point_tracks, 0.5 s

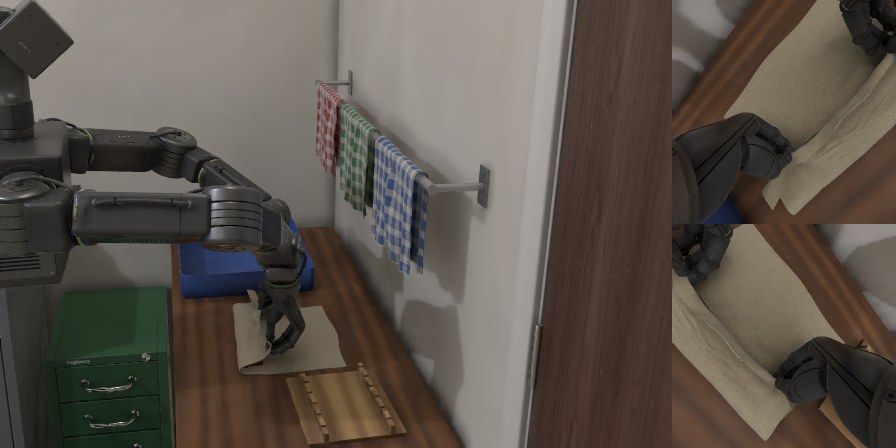R -129 235 1584, -56 83 10, 77 46 45, 0, tips 13 40 102, 18 48 105, 4 45 104, -11 42 102, -24 44 92. L -163 178 1747, -59 78 22, -80 -54 -26, 0, tips 13 -43 100, 19 -49 105, 4 -47 105, -10 -41 102, -24 -43 92. Base. Camera 781, 2 -94 -33
0: (302.7, 293.3, 1.572)
1: (264.6, 341.6, 1.579)
2: (272.8, 345.6, 1.588)
3: (0.013, 0.040, 0.102)
4: (0.018, 0.048, 0.105)
5: (0.004, 0.045, 0.104)
6: (-0.011, 0.042, 0.102)
7: (-0.024, 0.044, 0.092)
10: (291.3, 263.0, 1.721)
11: (255.3, 303.5, 1.745)
12: (263.0, 308.2, 1.750)
13: (0.013, -0.043, 0.100)
14: (0.019, -0.049, 0.105)
15: (0.004, -0.047, 0.105)
16: (-0.010, -0.041, 0.102)
17: (-0.024, -0.043, 0.092)
base: (0.000, 0.000, 0.000)

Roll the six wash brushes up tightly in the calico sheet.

0: (305.7, 297.1, 1.575)
1: (267.8, 345.2, 1.583)
2: (276.0, 349.2, 1.592)
3: (0.018, 0.069, 0.082)
4: (0.016, 0.026, 0.094)
5: (0.004, 0.036, 0.099)
10: (294.0, 266.3, 1.725)
11: (258.1, 306.6, 1.749)
12: (265.7, 311.3, 1.754)
13: (0.018, -0.067, 0.083)
14: (0.017, -0.027, 0.095)
15: (0.004, -0.037, 0.100)
16: (-0.010, -0.042, 0.102)
17: (-0.023, -0.043, 0.092)
